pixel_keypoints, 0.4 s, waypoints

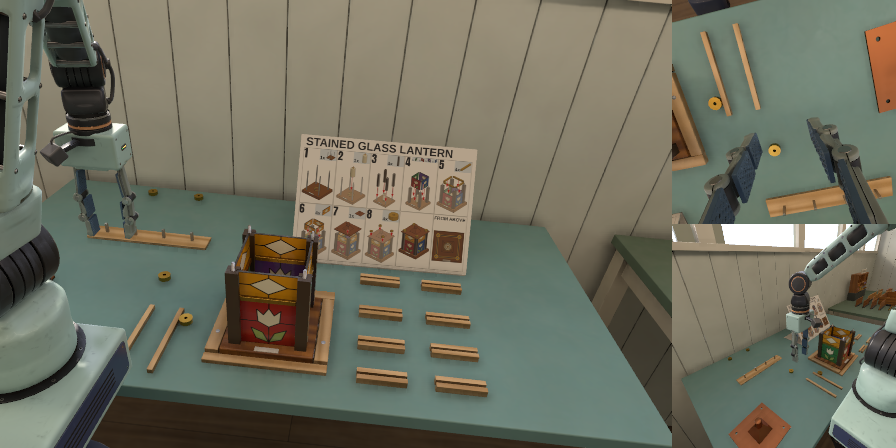R -407 0 843, -7 85 51, -100 -8 -2, 54. Base. Camera 657, 8 -85 -51

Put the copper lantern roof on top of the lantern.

R210422514246513514205508513 B500500500
